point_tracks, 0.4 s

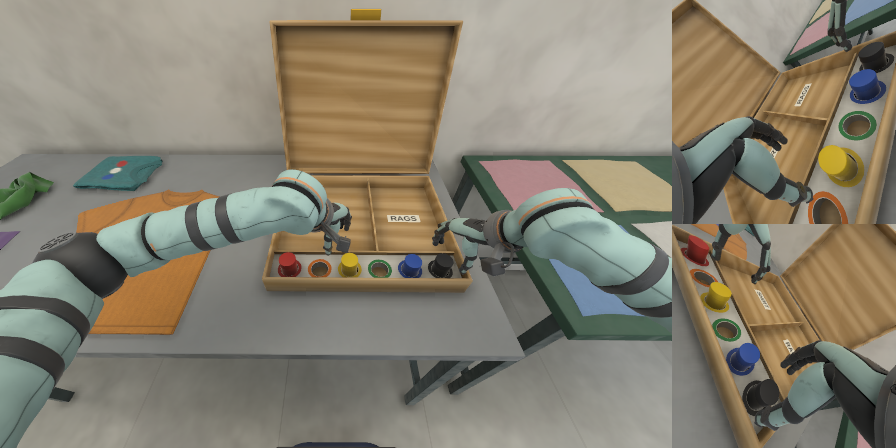R 229 61 502, 0 69 72, -39 -67 63, 62, tips 13 2 105, 18 77 105, 3 77 105. L 2 29 531, 2 67 74, -45 67 -59, 62, tips 12 -2 105, 18 -77 106, 3 -76 105. Base. Head 0 35. Camera 506, 0 -69 -73
0: (473.5, 209.7, 0.415)
1: (463.9, 269.3, 0.476)
2: (436.2, 238.7, 0.528)
3: (0.013, 0.002, 0.105)
4: (0.018, 0.077, 0.105)
5: (0.003, 0.077, 0.105)
10: (334.5, 193.9, 0.443)
11: (326.9, 250.8, 0.507)
12: (344.2, 224.0, 0.556)
13: (0.012, -0.002, 0.105)
14: (0.018, -0.077, 0.106)
15: (0.003, -0.076, 0.105)
base: (0.000, 0.000, 0.000)
head: (0.001, 0.612)

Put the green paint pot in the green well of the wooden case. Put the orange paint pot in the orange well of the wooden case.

0: (479.3, 215.7, 0.389)
1: (468.7, 279.0, 0.448)
2: (439.4, 243.8, 0.504)
3: (0.013, 0.000, 0.105)
4: (0.018, 0.079, 0.105)
5: (0.003, 0.079, 0.105)
10: (302.1, 170.3, 0.472)
11: (299.6, 228.4, 0.533)
12: (315.9, 202.6, 0.587)
13: (0.012, 0.000, 0.105)
14: (0.018, -0.078, 0.105)
15: (0.003, -0.078, 0.105)
head: (0.003, 0.612)
